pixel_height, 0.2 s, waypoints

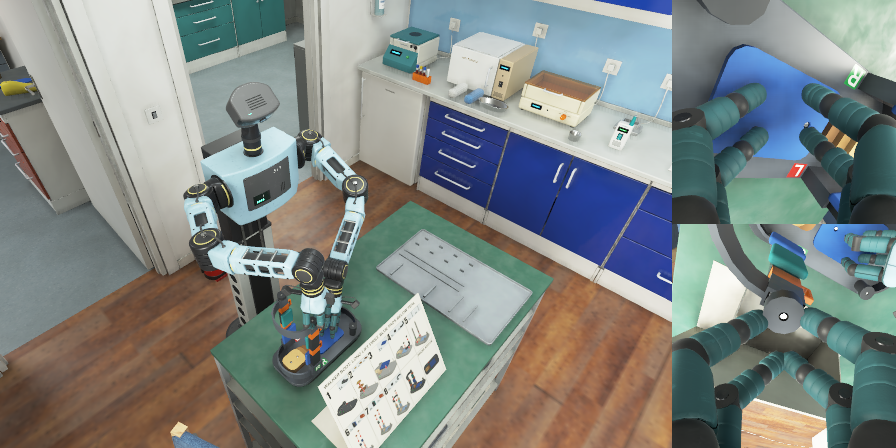R -50 1017 723, 10 99 -3, 28 0 96, 19, tips 18 -18 130, 19 18 130, -19 5 131, -19 -5 131. L -31 1253 854, -11 89 -44, -21 -45 -87, 23, tips 19 20 132, 19 -20 131, -19 -20 131, -19 20 131. Base. Camera 1314, 0 67 74, 100 1 0

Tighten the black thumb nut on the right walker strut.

R318322297500535500481t501522490i500465480m500467474r500533474 L328330055500501500509i500491502m500490503r500500500 B500500501
